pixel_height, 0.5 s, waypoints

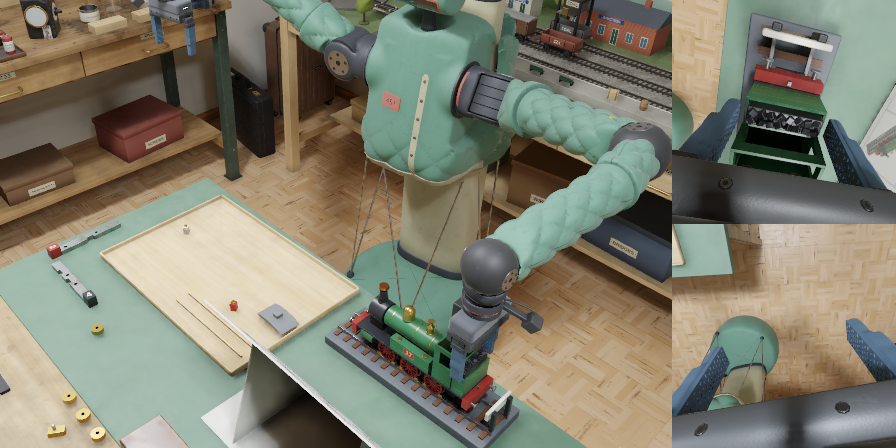R -405 717 1725, 0 100 0, -79 0 61, 110. L 239 909 834, 0 100 1, -70 0 -71, 79. Base. Camera 1047, 0 60 80, 100 -1 0

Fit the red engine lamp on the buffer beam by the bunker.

R174043331 L458327196499518500500 B500500500
